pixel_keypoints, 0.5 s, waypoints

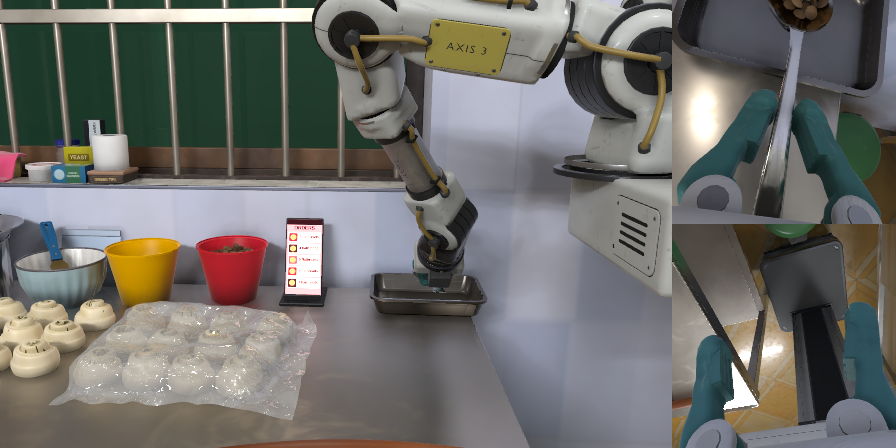R 470 -131 922, 0 98 21, 100 1 -6, 72. L 161 87 964, 4 48 88, 100 2 -6, 10. Camera 388, 0 -98 -22

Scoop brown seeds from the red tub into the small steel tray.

R803257500765374500825375500 L601471535603554506588553505
